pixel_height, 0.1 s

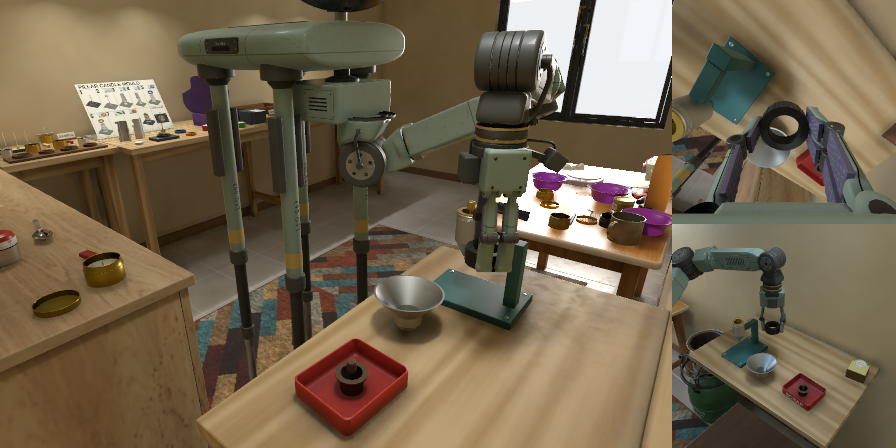R 206 263 538, 0 100 -1, -3 -1 -100, 54. Camera 417, -1 38 93, 100 2 0

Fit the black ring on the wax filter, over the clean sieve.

R484210198500483500489
